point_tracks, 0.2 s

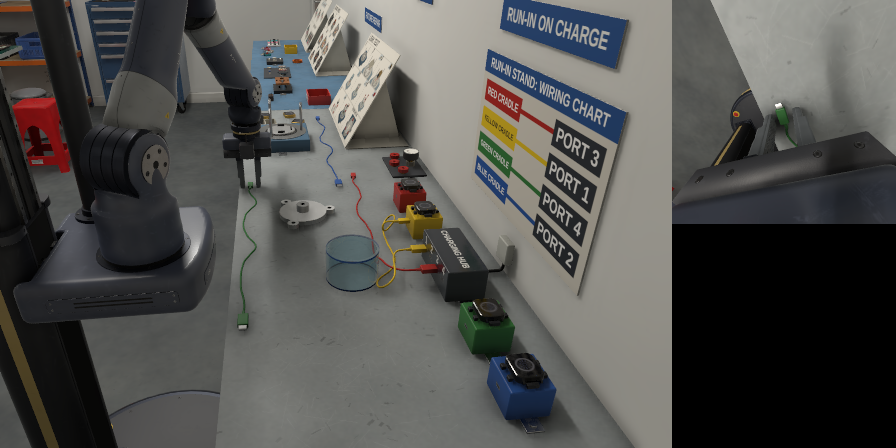R -211 -103 1280, 0 88 47, 99 -5 10, 27. Base. Camera 1379, 0 -88 -47
0: (245.7, 134.6, 1.224)
1: (239.9, 181.7, 1.278)
2: (259.1, 180.9, 1.283)
base: (0.000, 0.000, 0.000)

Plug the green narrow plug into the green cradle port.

0: (245.7, 134.4, 1.223)
1: (245.4, 181.4, 1.279)
2: (253.6, 181.0, 1.281)
